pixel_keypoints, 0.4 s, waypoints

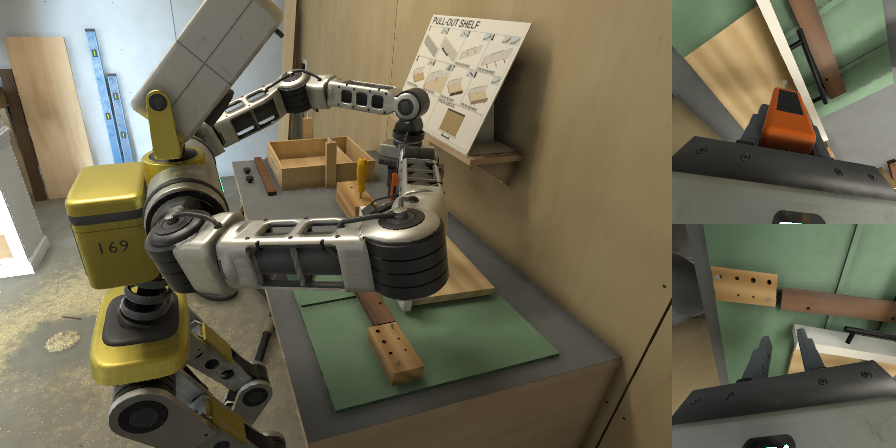R 133 84 808, -2 88 48, -60 -40 69, 36. L 153 -68 977, -3 88 47, -89 -23 38, 42. Base. Camera 1431, 2 -88 -48

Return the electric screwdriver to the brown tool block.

R574481500 L571368490554441489576447492 B500500500
